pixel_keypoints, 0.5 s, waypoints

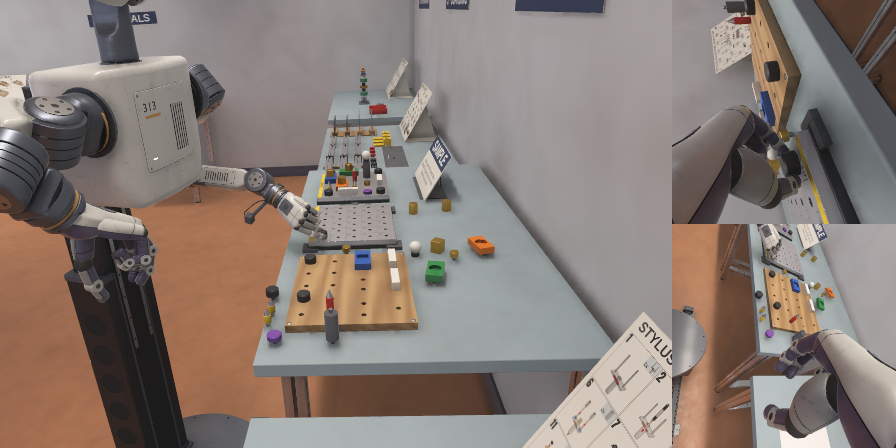R -300 82 710, 5 92 39, 54 -36 76, 39, tips 15 20 124, 24 74 126, 6 74 125, -10 40 66, -22 39 59. L -42 25 1406, 80 46 39, -22 -37 90, 13, tips 14 -27 124, 15 -66 125, 6 -45 63, -10 -43 56, -22 -42 51. Base. Camera 589, -5 -92 -39

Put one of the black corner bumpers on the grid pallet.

R264465501t499500500i499500500m500501500r500500500l500500500 L448482500483508503485517497t500506500i500494500m500500501r500500501l501501500 B500500500
